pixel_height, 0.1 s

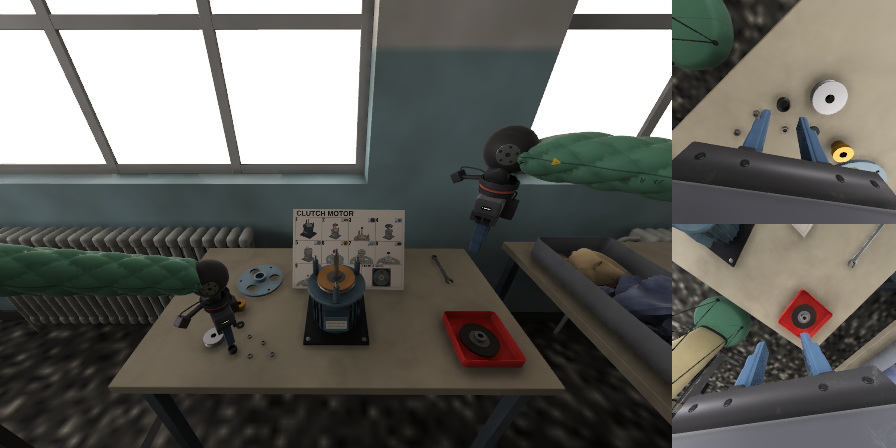R 328 331 482, 0 100 0, 64 0 77, 46. L -303 625 453, 0 100 -1, -61 0 79, 38. Base. Head 0 30. Camera 703, 0 51 86, 100 0 0

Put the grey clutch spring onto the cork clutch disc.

R477240372 L228339054501498499500 B500500500 E499500
